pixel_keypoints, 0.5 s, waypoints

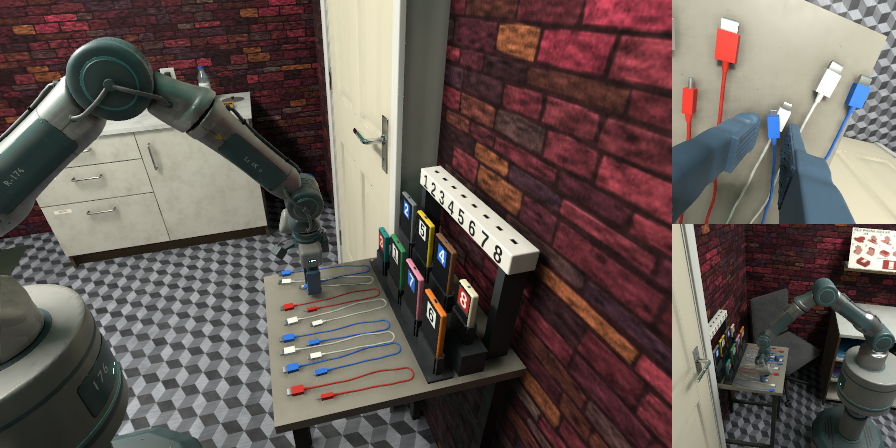R -59 138 938, 3 77 63, -21 -61 76, 25. Base. Camera 1360, -6 -85 -52

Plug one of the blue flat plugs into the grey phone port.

R471533505476591515475582495 B500500500
